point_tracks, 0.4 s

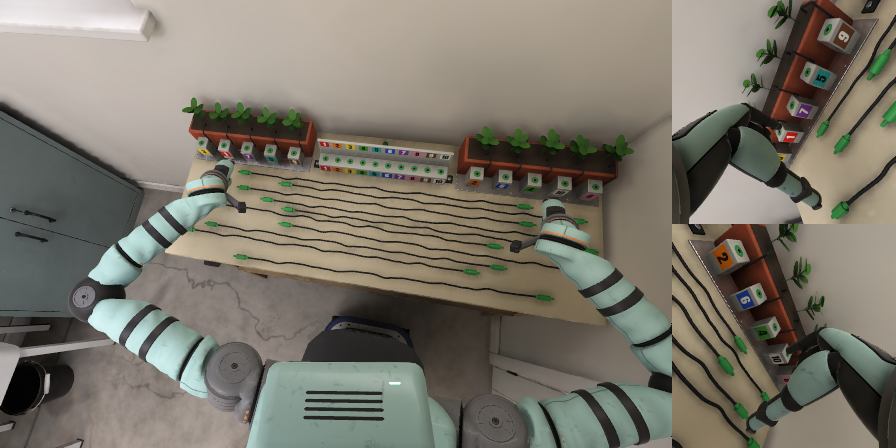R 508 -8 802, 47 28 84, 17 -96 22, 61, tips 13 -11 103, 13 89 104, 5 36 63. L -300 -124 925, -26 17 95, -17 96 -22, 61, tips 13 11 103, 13 -89 104, 5 -37 63. Base. Camera 940, -10 -27 -96
0: (551.4, 203.2, 0.701)
1: (547.2, 235.9, 0.793)
2: (548.1, 203.6, 0.811)
3: (0.013, -0.011, 0.103)
4: (0.013, 0.089, 0.104)
5: (0.005, 0.036, 0.063)
10: (224.0, 163.1, 0.811)
11: (222.6, 191.6, 0.916)
12: (229.7, 164.3, 0.934)
13: (0.013, 0.011, 0.103)
14: (0.013, -0.089, 0.104)
15: (0.005, -0.037, 0.063)
base: (0.000, 0.000, 0.000)

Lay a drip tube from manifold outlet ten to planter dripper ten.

0: (547.2, 203.5, 0.719)
1: (543.8, 232.5, 0.813)
2: (544.8, 206.3, 0.827)
3: (0.013, 0.000, 0.101)
4: (0.013, 0.078, 0.101)
5: (0.005, 0.037, 0.063)
10: (227.2, 163.8, 0.827)
11: (226.1, 189.5, 0.933)
12: (231.9, 167.2, 0.948)
13: (0.013, 0.000, 0.101)
14: (0.013, -0.078, 0.101)
